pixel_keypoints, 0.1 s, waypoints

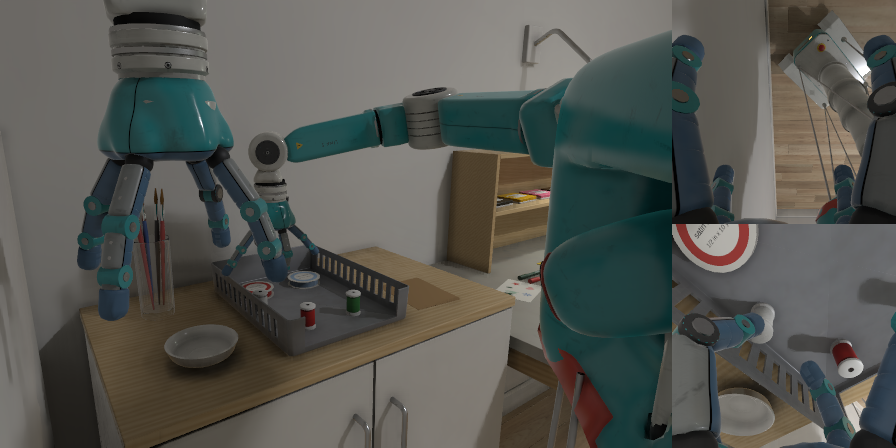R -117 78 847, 1 97 24, 61 19 -77, 41, tips 0 -28 123, 95 0 110, 0 27 122, -94 0 111. L -114 27 328, 0 97 24, 18 -23 96, 126, tips 0 73 123, 73 0 123, 0 -73 123, -73 0 123. Camera 1230, 0 -97 -23

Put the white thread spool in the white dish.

R420477490414564494431579488t500499500i501500499m500503500r498500498 L328298500
